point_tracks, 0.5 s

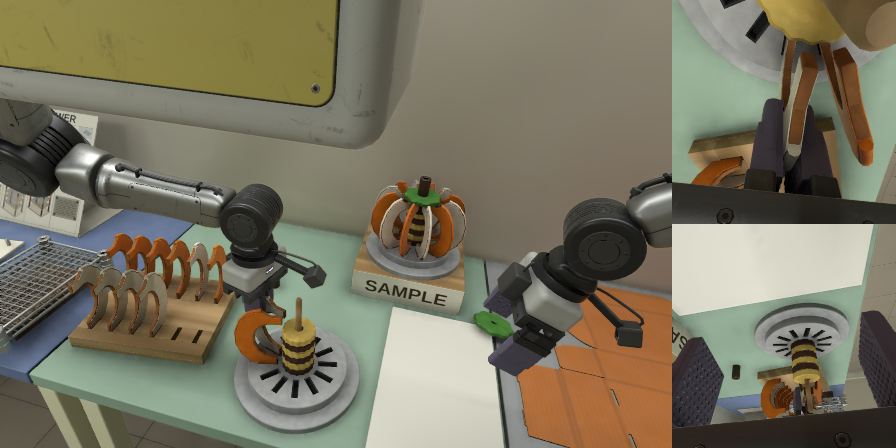R 223 143 526, -38 74 55, -26 49 -83, 94. L -129 136 654, -5 86 51, -51 42 -75, 6. Base. Camera 577, 6 -85 -52
0: (565.7, 269.6, 0.460)
1: (498.4, 302.3, 0.574)
2: (506.7, 363.9, 0.479)
10: (253.6, 245.0, 0.592)
11: (252.2, 309.5, 0.644)
12: (262.5, 300.4, 0.664)
base: (0.000, 0.000, 0.000)

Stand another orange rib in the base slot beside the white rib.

0: (565.7, 269.8, 0.460)
1: (498.4, 302.5, 0.574)
2: (506.7, 364.1, 0.479)
10: (253.6, 245.0, 0.592)
11: (249.2, 312.2, 0.638)
12: (265.4, 297.9, 0.669)
